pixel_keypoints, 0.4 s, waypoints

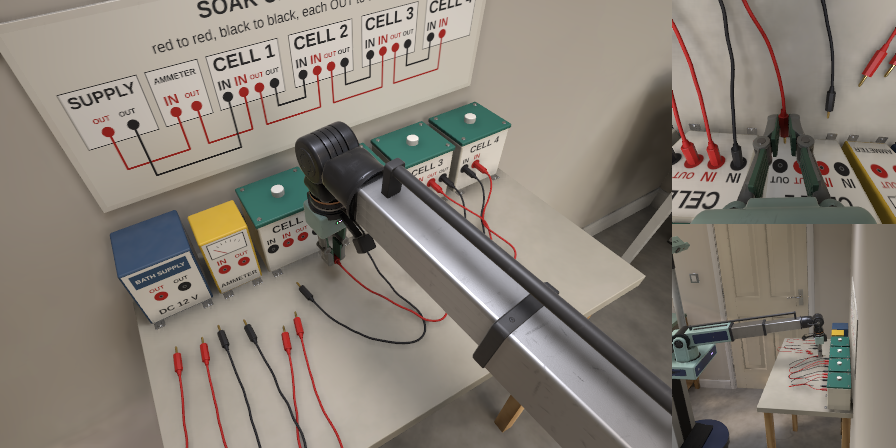R -5 53 743, 3 67 74, -81 45 -37, 12. Base. Camera 629, -6 -70 -72

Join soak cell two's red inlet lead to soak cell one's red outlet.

R469462494480530491470537499 B500500500
